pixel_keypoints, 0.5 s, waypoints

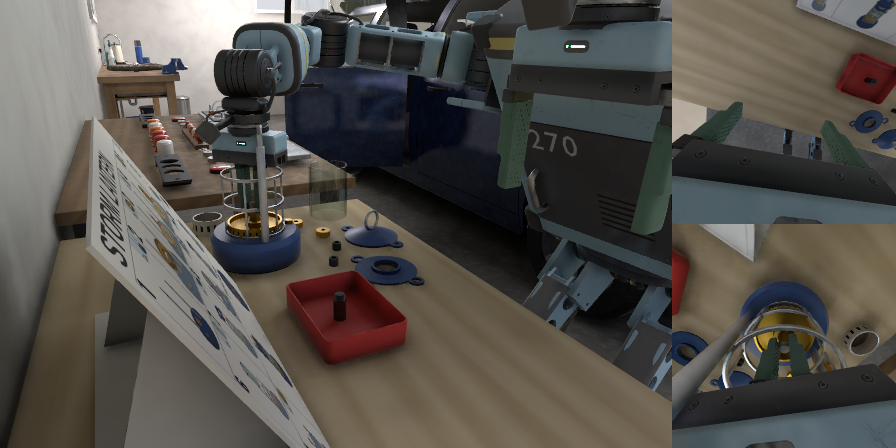R -137 -33 787, 0 93 37, -94 -12 31, 15. L 184 -26 371, 0 93 36, -48 -32 82, 110. Base. Camera 349, 0 -93 -36

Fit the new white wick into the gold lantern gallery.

R413374506423481509412478503 L762203501668422500817487500 B500500500
